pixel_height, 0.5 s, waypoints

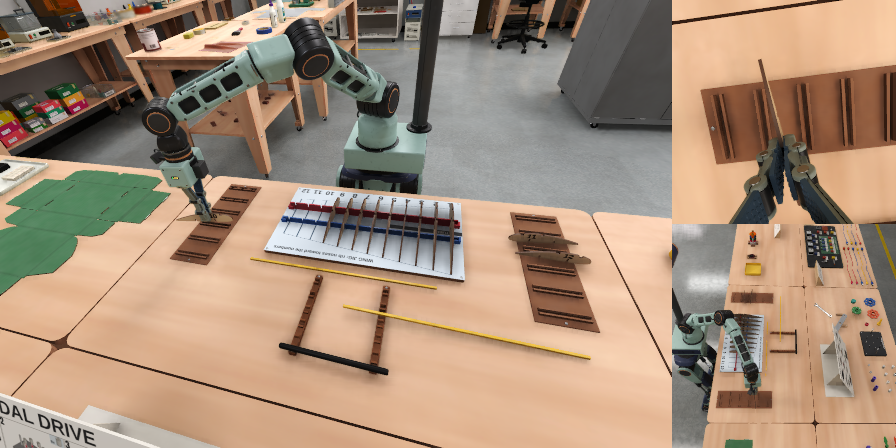R -405 541 653, -1 100 -1, 11 1 99, 3. Base. Camera 611, -5 68 73, 100 7 0

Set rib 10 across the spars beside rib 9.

R249204078501434500497 B500500500
